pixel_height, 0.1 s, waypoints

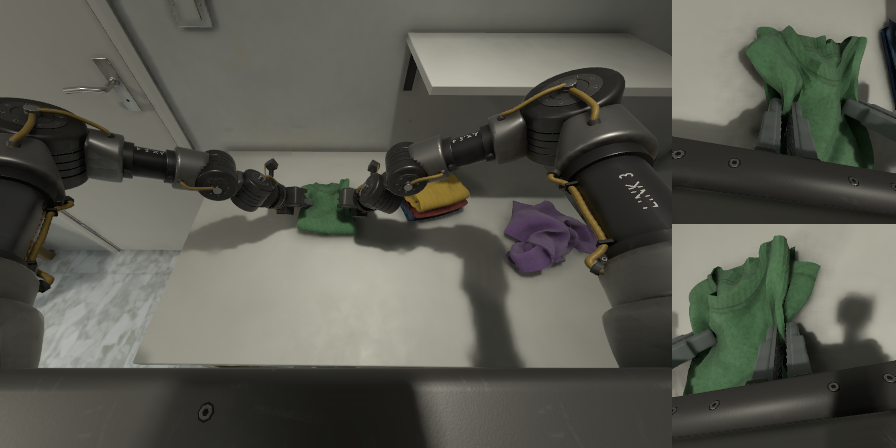R 30 552 470, -34 78 53, 94 30 16, 7. L -85 552 475, 51 73 46, 86 -41 -30, 8. Base. Head 0 54. Camera 573, 0 81 58, 100 0 0

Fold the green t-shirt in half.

R345199036499500499498 L306198036499500501499 B500500500 E498495
